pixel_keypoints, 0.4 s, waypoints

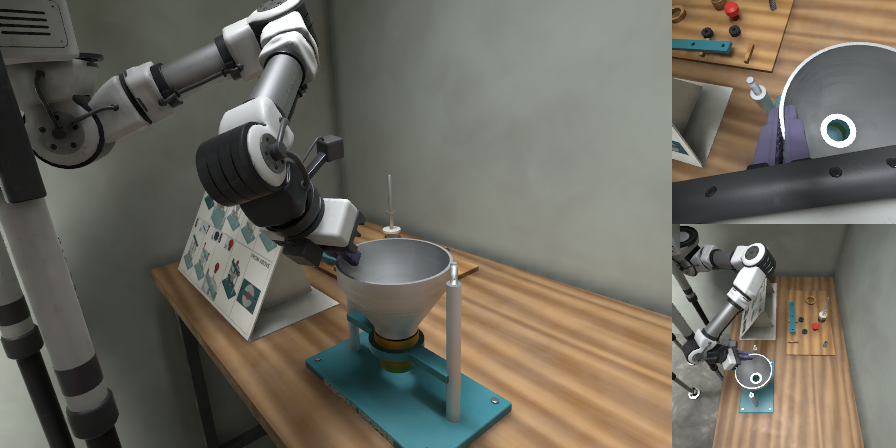R 16 42 562, 46 43 77, 84 6 -53, 4. Base. Camera 399, -8 -95 -31

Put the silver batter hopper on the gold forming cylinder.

R464487501495544514528550487
